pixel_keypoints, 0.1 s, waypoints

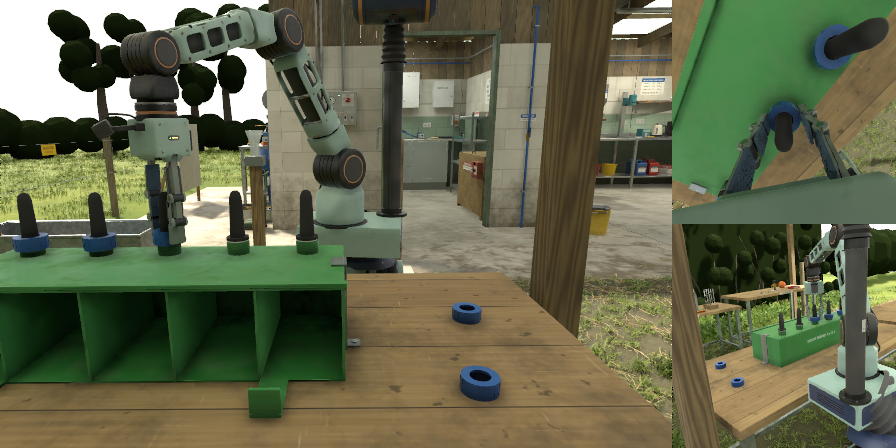R -288 7 755, 1 98 22, -75 -14 65, 49. Base. Camera 350, -1 -98 -21

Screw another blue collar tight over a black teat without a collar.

R325402501328514492334502509 B499500500
